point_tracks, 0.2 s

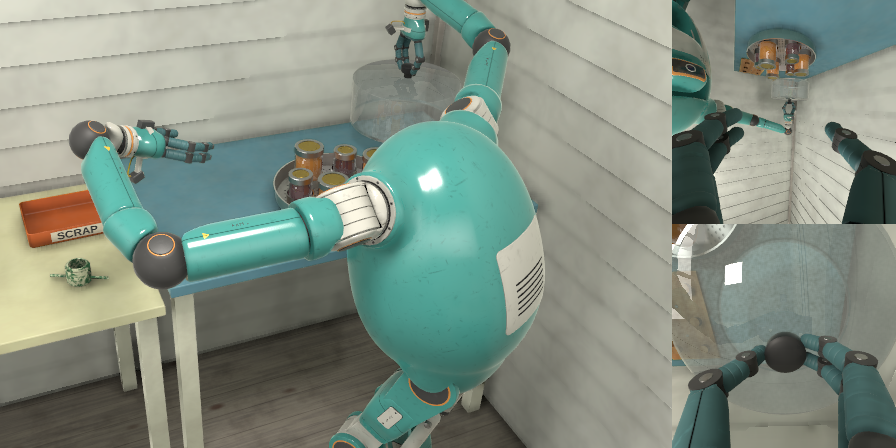R 207 -446 2170, -5 83 55, -43 -52 74, 35, tips 0 -26 145, 12 26 146, -12 26 146. L -303 -167 1566, 61 -7 79, -74 -40 54, 91, tips 0 55 146, 12 -53 147, -12 -53 147. Base. Camera 1058, 5 -83 -55
0: (412.6, 24.8, 2.104)
1: (412.9, 69.5, 2.150)
2: (403.2, 62.5, 2.190)
3: (0.000, -0.026, 0.145)
4: (0.012, 0.026, 0.146)
5: (-0.012, 0.026, 0.146)
10: (140.0, 140.5, 1.472)
11: (170.4, 132.4, 1.596)
12: (205.1, 150.8, 1.536)
13: (0.000, 0.055, 0.146)
14: (0.012, -0.053, 0.147)
15: (-0.012, -0.053, 0.147)
base: (0.000, 0.000, 0.000)

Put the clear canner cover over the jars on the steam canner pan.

0: (412.8, 20.5, 2.094)
1: (411.8, 64.6, 2.146)
2: (404.7, 59.4, 2.175)
3: (0.000, 0.000, 0.135)
4: (0.012, 0.005, 0.139)
5: (-0.012, 0.005, 0.139)
10: (139.7, 140.3, 1.471)
11: (170.1, 132.1, 1.596)
12: (205.0, 150.6, 1.535)
